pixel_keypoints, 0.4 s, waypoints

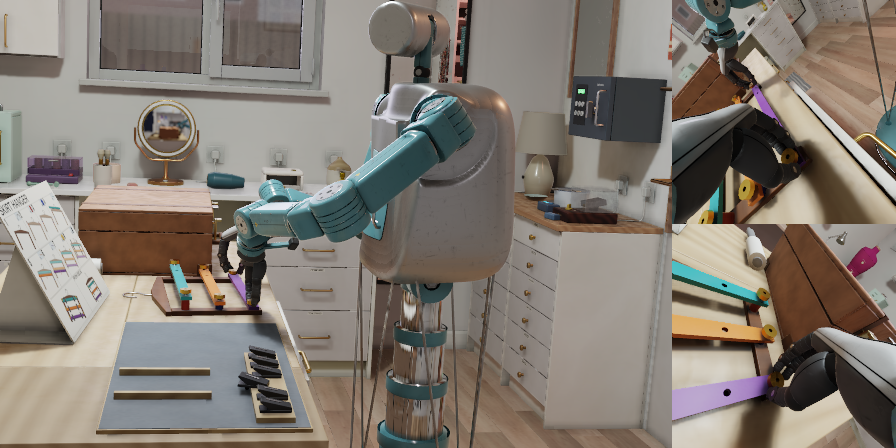R -262 114 2385, -5 99 16, -85 -13 51, 21, tips 15 28 124, 24 65 125, 6 64 125. L -184 168 2078, -5 99 14, 18 15 -97, 21, tips 15 -28 124, 24 -64 125, 6 -66 125. Base. Camera 530, 5 -99 -15

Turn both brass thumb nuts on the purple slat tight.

R400496500408564506388563494t500494500i500506500m500507500 L419530500426612503409606498t500506500i500492500m500494500 B500500500
